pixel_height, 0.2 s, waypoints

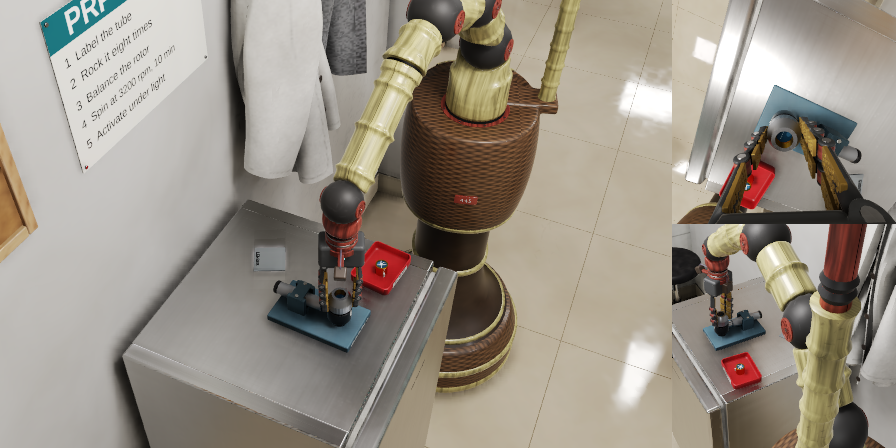R 28 1238 1036, 0 100 0, -100 0 -1, 50. Base. Camera 1336, 1 70 71, 100 -2 0

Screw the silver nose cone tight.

R339297099500533500511 B500500500
